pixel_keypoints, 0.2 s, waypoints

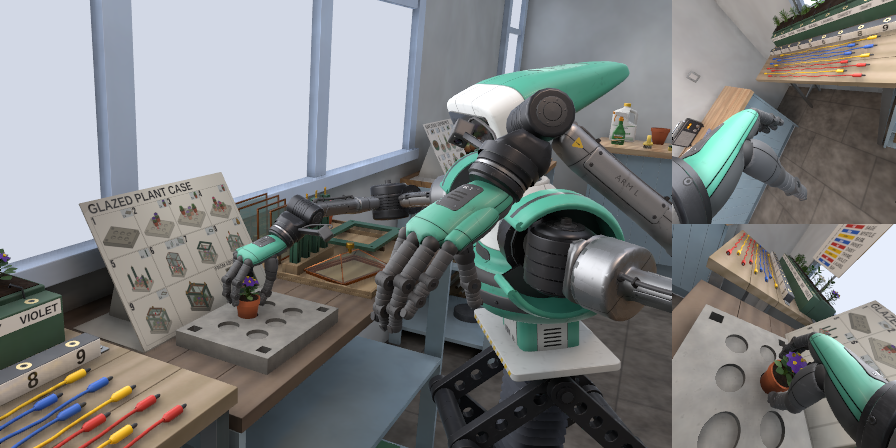R -178 152 1245, -25 96 9, -71 -12 -69, 55, tips 15 12 124, 24 82 125, 6 82 125, -10 42 57, -22 41 51. L 99 85 645, -4 96 26, 90 -8 44, 96, tips 15 12 123, 21 -106 124, 4 -106 125, -13 -107 122, -28 -104 102. Base. Camera 550, 5 -96 -26

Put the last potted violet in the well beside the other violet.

R426524500427610501396608498t500498500i500502500m500502500r500497504l501499505 L602453500 B500500500
